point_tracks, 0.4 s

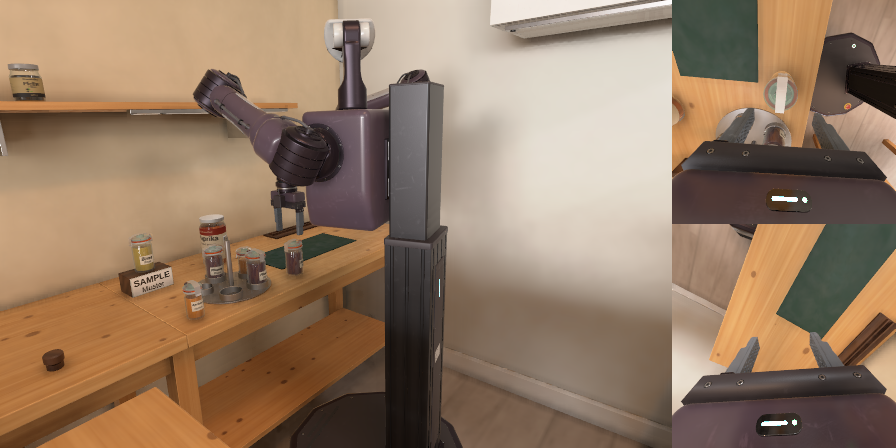R 48 -153 1629, 3 97 25, -99 1 10, 73. L -147 16 1309, 3 97 24, 76 14 -64, 84. Base. Camera 494, -3 -97 -25
0: (346.3, 153.6, 1.599)
1: (358.8, 184.1, 1.624)
2: (335.4, 184.5, 1.633)
10: (286.3, 190.5, 1.280)
11: (300.0, 230.4, 1.276)
12: (277.6, 225.7, 1.342)
base: (0.000, 0.000, 0.000)

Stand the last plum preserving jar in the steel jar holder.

0: (345.8, 153.2, 1.596)
1: (358.4, 183.8, 1.621)
2: (334.9, 184.2, 1.630)
10: (285.5, 190.6, 1.277)
11: (299.4, 230.5, 1.273)
12: (276.9, 225.8, 1.339)
base: (0.001, -0.012, -0.030)
